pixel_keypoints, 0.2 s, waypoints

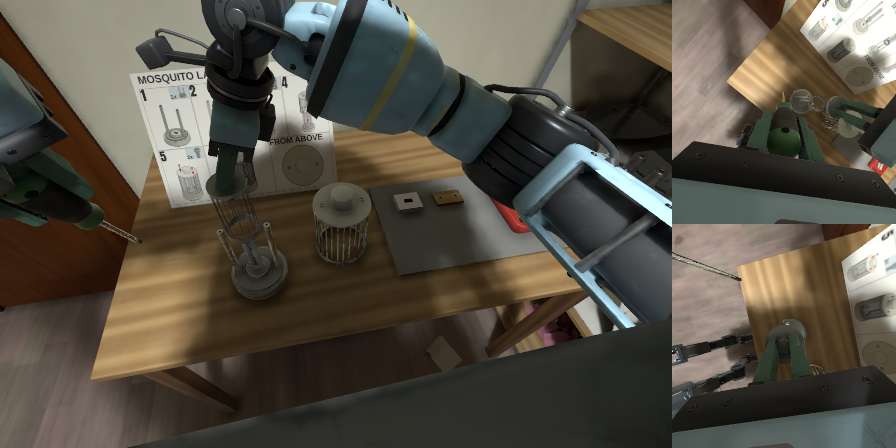R -154 -68 422, -37 62 69, -18 -77 61, 16. L -249 -23 270, -11 31 94, 77 -58 28, 32. Base. Head -12 52. Camera 1339, 0 -61 -79

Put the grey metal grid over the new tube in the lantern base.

R409350583395465572396441562 L095323498230450482207469516 B500500500
